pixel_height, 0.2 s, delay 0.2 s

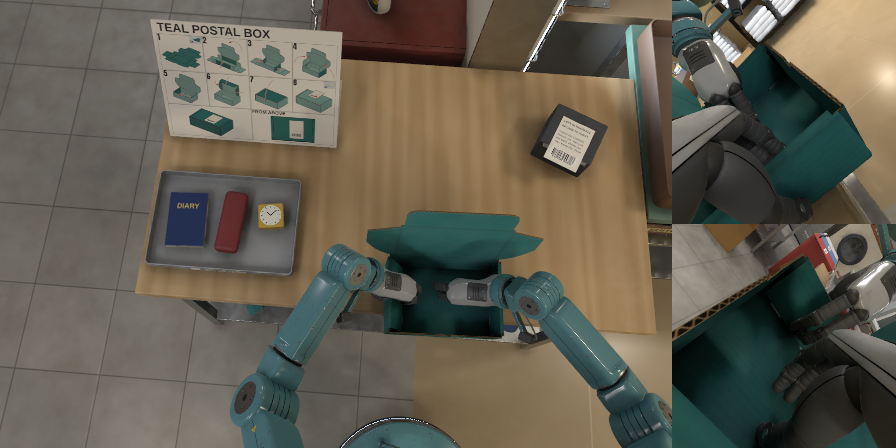R 262 1230 246, -1 96 27, -100 -3 6, 33, tips 15 23 124, 21 71 125, 4 70 125. L 126 1221 230, 0 100 0, -100 0 4, 31, tips 15 -23 124, 21 -70 126, 4 -69 125. Base. Camera 1249, 0 95 31, 100 0 0

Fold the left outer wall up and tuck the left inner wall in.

R455292005499500498502t505502500i500507502m500499500 L390296027500500500472t502476493i499515495m500508497
